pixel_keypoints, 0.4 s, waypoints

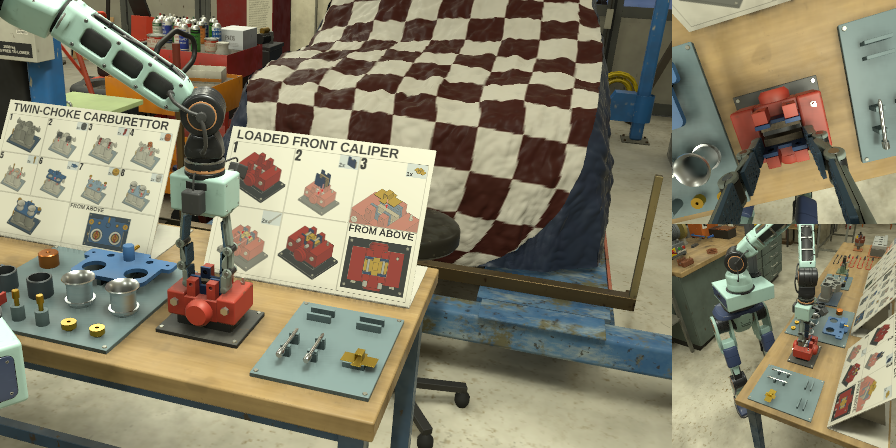R -216 87 1209, -5 93 38, 95 15 -26, 55. Base. Camera 627, 4 -93 -37

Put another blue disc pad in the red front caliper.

R370475501347568501396582498
